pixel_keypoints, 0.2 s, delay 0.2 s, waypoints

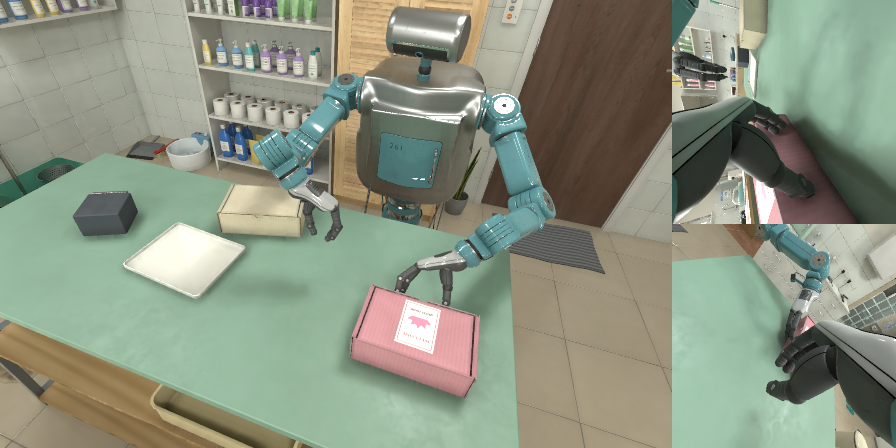R -35 19 837, -3 83 55, 94 20 -26, 24, tips 15 28 125, 21 66 125, 4 67 126. L 199 179 805, -28 96 6, 91 29 -31, 85, tips 16 3 125, 21 -97 126, 4 -97 125. Base. Camera 1465, 3 -78 -63

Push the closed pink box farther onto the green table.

R485445500476508500493514500t500500500i500500500m500500500 L599550482604638479563614477t500499500i500501500m501500500 B500500500
